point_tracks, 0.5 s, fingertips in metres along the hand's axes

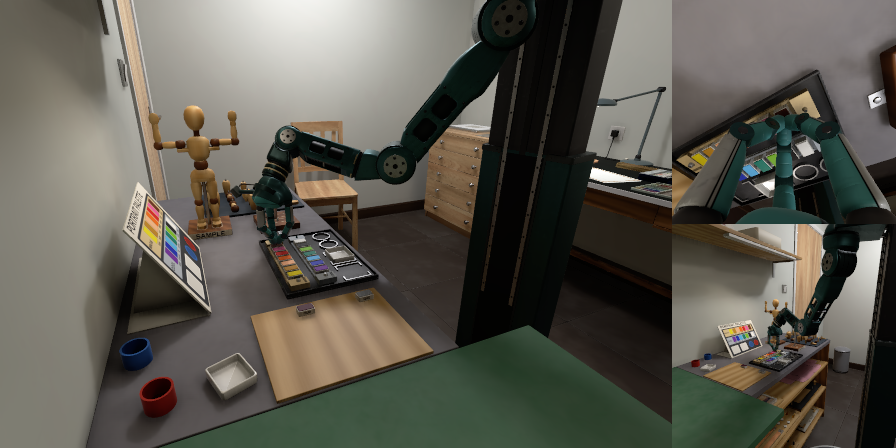R -155 35 922, 1 93 37, 61 -30 74, 0, tips 0 -6 153, 7 4 152, -7 4 153. Base. Camera 1215, -1 -93 -37
0: (271.0, 191.6, 0.878)
1: (271.5, 238.1, 0.915)
2: (277.2, 235.5, 0.930)
3 thumb: (0.000, -0.006, 0.153)
4 index: (0.007, 0.004, 0.152)
5 middle: (-0.007, 0.004, 0.153)
base: (0.000, 0.000, 0.000)

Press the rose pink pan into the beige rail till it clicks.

0: (275.0, 201.6, 0.863)
1: (275.3, 248.4, 0.900)
2: (281.0, 245.7, 0.915)
3 thumb: (0.000, 0.004, 0.148)
4 index: (-0.004, -0.002, 0.146)
5 middle: (0.006, -0.003, 0.145)
